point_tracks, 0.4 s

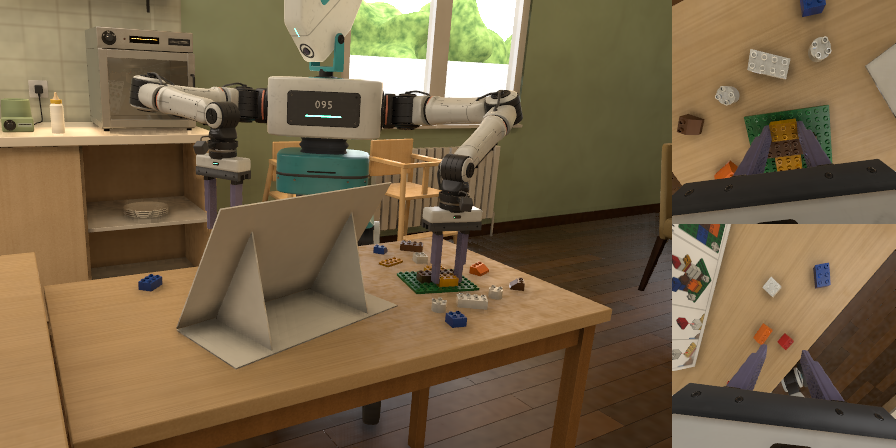R -266 5 1363, -4 97 25, -85 -17 50, 62. L 261 125 1356, -4 97 25, -97 3 -26, 46. Base. Camera 482, 4 -97 -26
0: (222.1, 175.0, 1.332)
1: (236.0, 227.9, 1.342)
2: (209.7, 222.1, 1.383)
10: (450.2, 226.7, 1.326)
11: (432.7, 276.5, 1.348)
12: (458.4, 275.1, 1.365)
base: (0.000, 0.000, 0.000)

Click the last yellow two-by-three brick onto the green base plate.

0: (222.3, 175.4, 1.332)
1: (236.1, 228.4, 1.342)
2: (209.8, 222.5, 1.383)
10: (449.9, 234.4, 1.331)
11: (434.2, 283.8, 1.354)
12: (456.1, 282.5, 1.369)
